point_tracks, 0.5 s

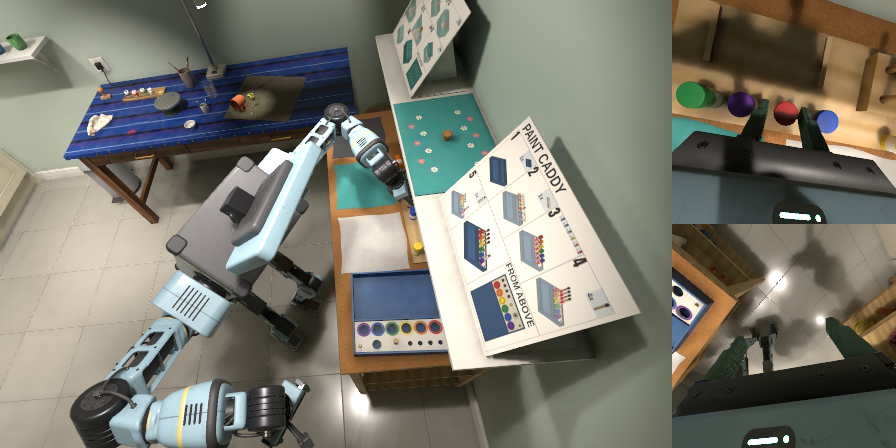R -105 455 792, 12 53 84, -48 77 -41, 110. L 294 -104 1288, 59 40 70, 6 84 -53, 41. Base. Camera 1127, -12 -53 -84
0: (278.1, 409.5, 0.691)
1: (305.4, 385.7, 0.819)
2: (276.2, 440.2, 0.765)
10: (396.0, 181.5, 1.204)
11: (411.7, 202.7, 1.272)
12: (408.8, 190.2, 1.304)
base: (0.000, 0.000, 0.000)

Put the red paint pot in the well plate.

10: (396.7, 182.2, 1.207)
11: (412.3, 202.8, 1.276)
12: (409.6, 191.5, 1.306)
